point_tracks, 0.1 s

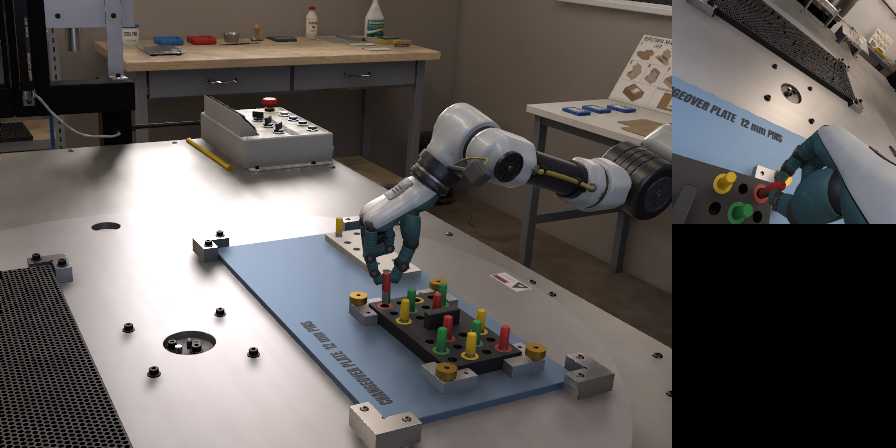R 71 71 1178, -3 94 33, -98 3 -20, 0, tips 15 37 124, 17 59 125, 7 44 63, -10 42 56, -22 42 51. Base. Camera 533, 4 -94 -33
0: (390.8, 191.5, 1.139)
1: (392.8, 273.2, 1.180)
2: (379.0, 273.9, 1.176)
3: (0.015, 0.037, 0.124)
4: (0.017, 0.059, 0.125)
5: (0.007, 0.044, 0.063)
6: (-0.010, 0.042, 0.056)
7: (-0.022, 0.042, 0.051)
base: (0.000, 0.000, 0.000)

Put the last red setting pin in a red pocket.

0: (390.7, 192.8, 1.139)
1: (392.3, 274.4, 1.181)
2: (378.2, 275.0, 1.177)
3: (0.016, 0.047, 0.121)
4: (0.018, 0.049, 0.122)
6: (-0.010, 0.042, 0.057)
7: (-0.021, 0.042, 0.051)
